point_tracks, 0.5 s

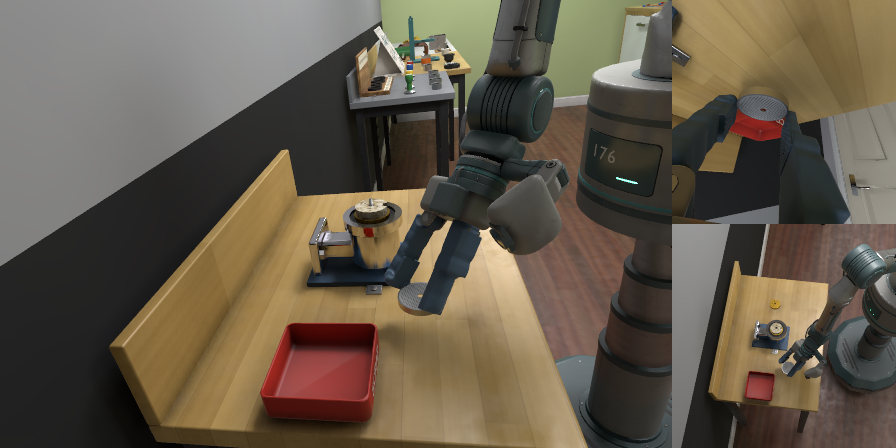R 112 92 500, -38 93 2, 49 21 -85, 56. Base. Camera 389, -14 -88 -45
0: (467.0, 206.9, 0.498)
1: (408.4, 288.9, 0.532)
2: (451.6, 312.6, 0.468)
base: (0.000, 0.000, 0.000)

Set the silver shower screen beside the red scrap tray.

0: (471.3, 232.6, 0.506)
1: (415.2, 313.3, 0.536)
2: (456.0, 337.2, 0.477)
